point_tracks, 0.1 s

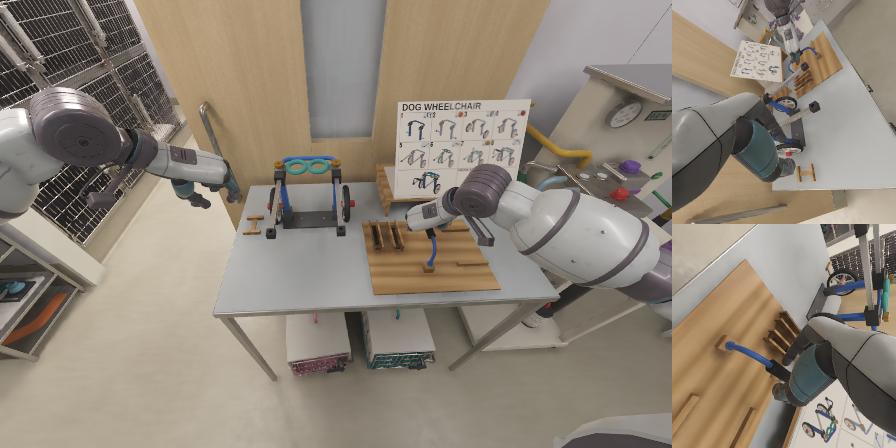R 271 6 736, 39 18 91, -92 11 37, 21, tips 21 29 153, 22 87 155, 9 54 92. L -269 -56 564, -13 41 91, -93 28 -25, 18, tips 21 -31 153, 23 -85 155, 8 -54 93. Head -3 47. Camera 1537, 0 -68 -73
0: (424.1, 217.2, 0.627)
1: (434.1, 224.5, 0.728)
2: (419.3, 225.9, 0.743)
3: (0.021, 0.029, 0.153)
4: (0.022, 0.087, 0.155)
5: (0.009, 0.054, 0.092)
10: (196.9, 166.1, 0.456)
11: (207.8, 200.6, 0.559)
12: (225.5, 196.4, 0.569)
13: (0.021, -0.031, 0.153)
14: (0.023, -0.085, 0.155)
15: (0.008, -0.054, 0.093)
head: (-0.051, 0.820)

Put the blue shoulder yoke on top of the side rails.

0: (424.2, 217.3, 0.627)
1: (433.1, 224.5, 0.729)
2: (420.4, 225.8, 0.742)
3: (0.021, 0.034, 0.153)
4: (0.023, 0.082, 0.155)
14: (0.022, -0.085, 0.155)
